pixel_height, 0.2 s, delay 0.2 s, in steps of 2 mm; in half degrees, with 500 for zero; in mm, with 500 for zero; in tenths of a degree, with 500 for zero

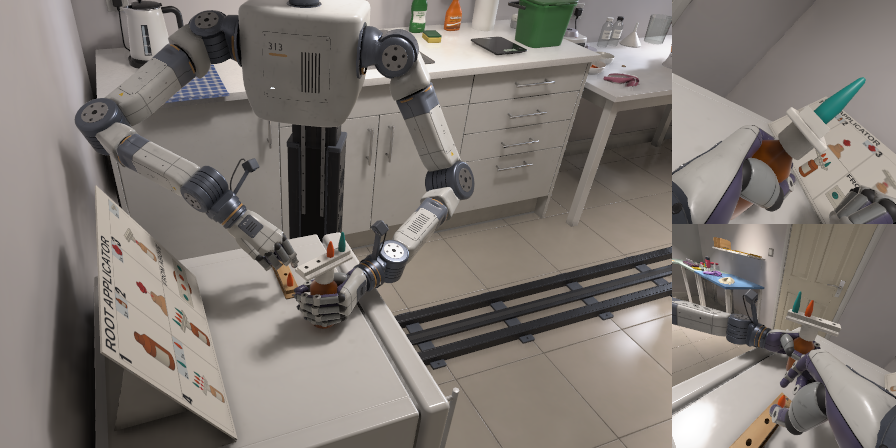R -82 715 890, 40 89 21, 69 -14 -71, 15, tips 15 26 124, 15 68 125, 6 43 74, -10 40 66, -22 39 59. L -47 717 781, -99 6 -10, -9 4 99, 0, tips 17 -35 121, 22 -54 123, 5 -44 120, -12 -49 120, -27 -62 108. Base. Camera 1638, 2 57 82, 100 -3 0

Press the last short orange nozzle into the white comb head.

R285255462482483526501t500499500i500500500m500500500r500501499l500500500 L299296459501500500500t501475491i499511496r500501500l500502499 B500500500
